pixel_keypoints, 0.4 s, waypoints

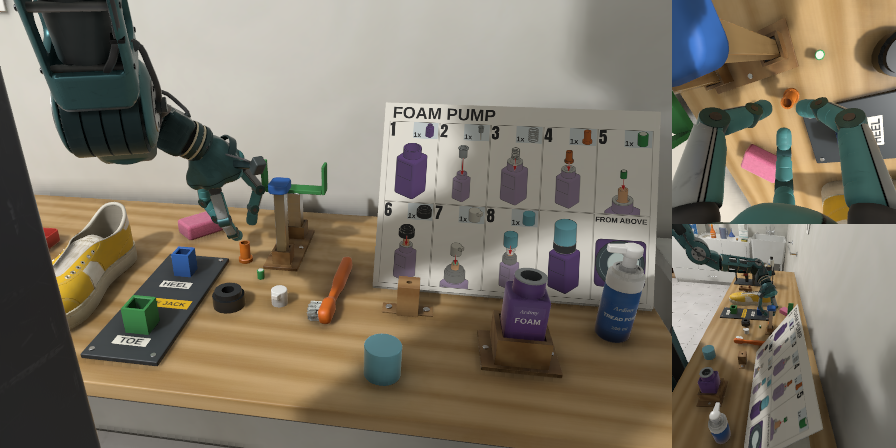R -167 0 942, 23 81 54, -83 45 -33, 31, tips 0 -24 152, 21 12 153, -21 12 153. Base. Camera 482, -1 -90 -44

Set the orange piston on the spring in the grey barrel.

R382428511418508510394526512t500501500i499499500m501499500 B500500500
